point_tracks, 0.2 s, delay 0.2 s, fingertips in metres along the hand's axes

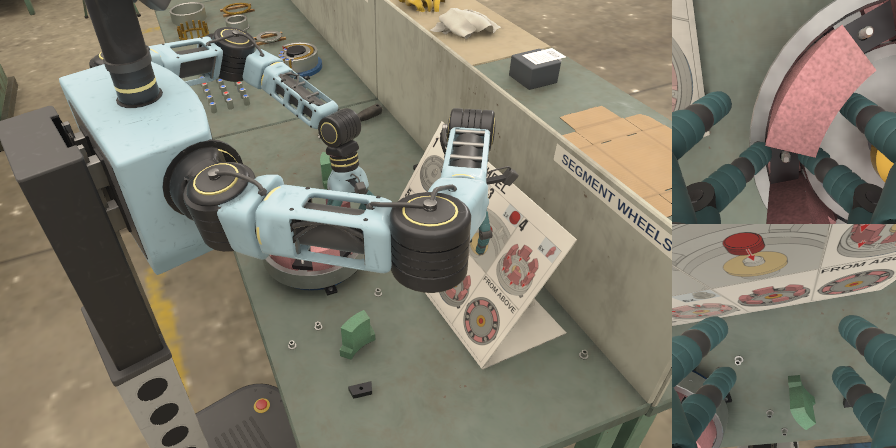R 228 20 1047, 7 76 65, 23 62 -75, 66, tips 19 -41 131, 19 41 131, -19 41 131, -19 -41 131. L 39 -1 1274, 14 89 44, -94 26 -23, 64, tips 19 40 131, 19 -40 131, -19 -16 131, -19 17 131. Base. Camera 919, -7 -75 -65
0: (465.3, 180.8, 0.969)
1: (451.4, 219.3, 1.079)
2: (470.0, 249.4, 1.014)
3 thumb: (0.019, -0.041, 0.131)
4 index: (0.019, 0.041, 0.131)
5 middle: (-0.019, 0.041, 0.131)
6 ring: (-0.019, -0.041, 0.131)
10: (345.3, 172.3, 1.221)
11: (334.8, 227.5, 1.265)
12: (370.0, 217.6, 1.284)
13 thumb: (0.019, 0.040, 0.131)
14 index: (0.019, -0.040, 0.131)
15 middle: (-0.019, -0.016, 0.131)
16 ring: (-0.019, 0.017, 0.131)
base: (0.000, 0.000, 0.000)

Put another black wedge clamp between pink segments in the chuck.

0: (460.7, 183.3, 0.965)
1: (446.5, 220.9, 1.076)
2: (475.5, 247.7, 1.016)
10: (345.4, 172.6, 1.221)
11: (333.9, 228.0, 1.264)
12: (370.9, 217.6, 1.285)
13 thumb: (0.019, 0.043, 0.131)
14 index: (0.019, -0.043, 0.131)
15 middle: (-0.019, -0.019, 0.131)
16 ring: (-0.019, 0.020, 0.131)
